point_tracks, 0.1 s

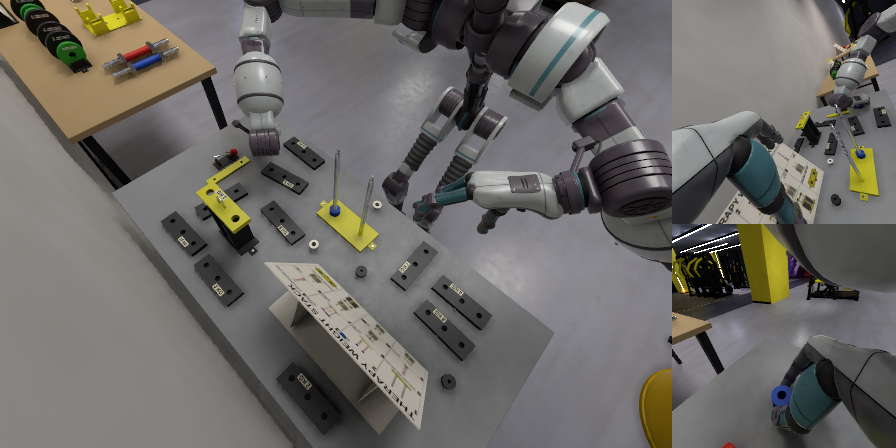R -290 -312 1162, -53 16 84, 49 -75 45, 17, tips 21 30 153, 23 80 155, 9 54 92. L 225 -12 588, -33 44 84, 94 26 24, 119, tips 21 14 152, 30 -130 154, 6 -130 154. Base. Camera 881, 3 -50 -87
0: (269.3, 127.4, 1.061)
1: (255.2, 143.7, 1.153)
2: (261.2, 137.5, 1.170)
3: (0.021, 0.030, 0.153)
4: (0.023, 0.080, 0.155)
5: (0.009, 0.054, 0.092)
10: (502.0, 182.7, 0.487)
11: (482.6, 226.2, 0.604)
12: (421.1, 207.1, 0.572)
13: (0.021, 0.014, 0.152)
14: (0.030, -0.130, 0.154)
15: (0.006, -0.130, 0.154)
base: (0.000, 0.000, 0.000)

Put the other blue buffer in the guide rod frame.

0: (268.8, 124.7, 1.051)
1: (255.9, 140.1, 1.146)
2: (259.4, 136.5, 1.156)
3: (0.022, 0.041, 0.151)
4: (0.025, 0.069, 0.152)
5: (0.009, 0.054, 0.088)
10: (501.9, 182.7, 0.487)
11: (482.6, 226.2, 0.604)
12: (421.1, 207.2, 0.572)
